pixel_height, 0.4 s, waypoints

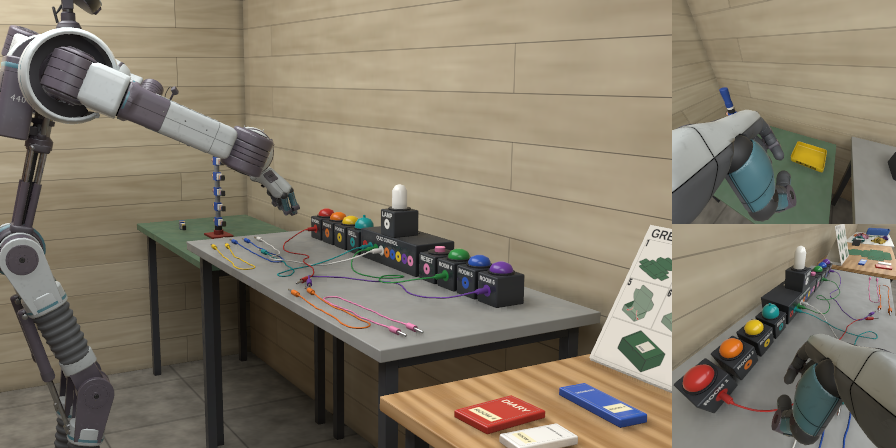R -164 441 2719, 18 87 46, 64 25 -73, 10, tips 24 36 133, 26 80 135, 9 55 92. L -489 251 3032, 43 88 -18, -39 0 -92, 10, tips 25 -36 133, 26 -80 136, 8 -54 93. Base. Camera 553, 0 17 98, 100 1 0

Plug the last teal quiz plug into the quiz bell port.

R281212120496455492500t500499501i499501500m500500500 L198145302500500500500t500500500i500500500m500500500 B500500500
